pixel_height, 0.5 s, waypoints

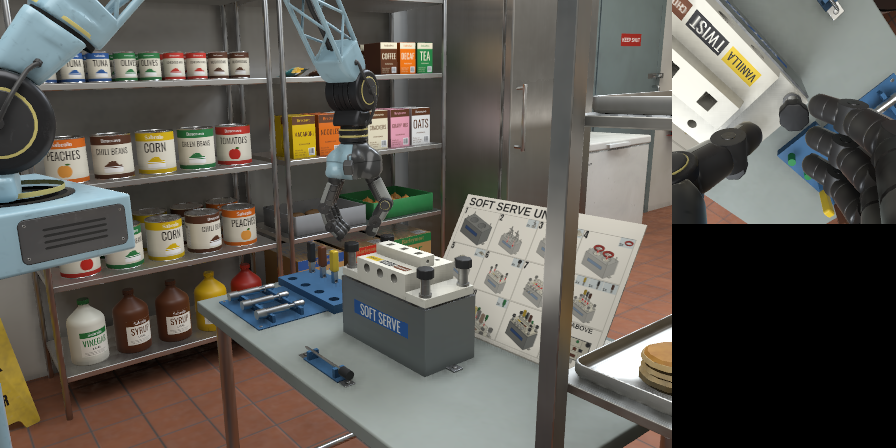R 33 295 1202, 1 100 -1, -98 1 21, 38, tips 0 -32 176, 30 29 178, 0 29 178, -30 29 178. Base. Camera 527, -1 23 97, 100 3 0

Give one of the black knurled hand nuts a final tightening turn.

R352226231500468500501t500500500i500500500m500501500r500500500 B500500500
